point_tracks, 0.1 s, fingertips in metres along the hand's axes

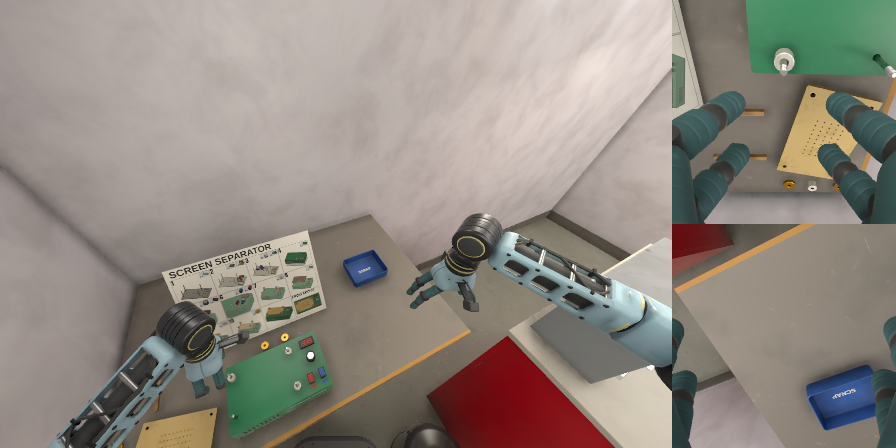R 257 184 560, 0 73 68, -100 0 0, 112, tips 19 -66 131, 19 66 131, -19 66 131, -19 -66 131. L -290 348 530, -14 76 63, 41 62 -66, 47, tips 18 32 134, 19 -31 134, -19 -30 133, -19 31 134. Base. Head 0 43. Camera 784, 0 -73 -68
0: (455.5, 268.3, 0.478)
1: (464.2, 296.6, 0.560)
2: (411.6, 296.7, 0.560)
3 thumb: (0.019, -0.066, 0.131)
4 index: (0.019, 0.066, 0.131)
5 middle: (-0.019, 0.066, 0.131)
6 ring: (-0.019, -0.066, 0.131)
10: (200.3, 349.3, 0.455)
11: (213.3, 385.6, 0.508)
12: (211.9, 355.6, 0.553)
13 thumb: (0.018, 0.032, 0.134)
14 index: (0.019, -0.031, 0.134)
15 middle: (-0.019, -0.030, 0.133)
16 ring: (-0.019, 0.031, 0.134)
base: (0.000, 0.000, 0.000)
head: (0.000, 0.751)

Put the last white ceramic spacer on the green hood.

0: (455.5, 268.3, 0.478)
1: (464.2, 296.5, 0.560)
2: (411.6, 296.7, 0.560)
10: (200.3, 349.3, 0.455)
11: (214.0, 401.2, 0.488)
12: (211.3, 343.4, 0.573)
13 thumb: (0.018, 0.065, 0.131)
14 index: (0.019, -0.062, 0.132)
15 middle: (-0.019, -0.065, 0.131)
16 ring: (-0.019, 0.063, 0.132)
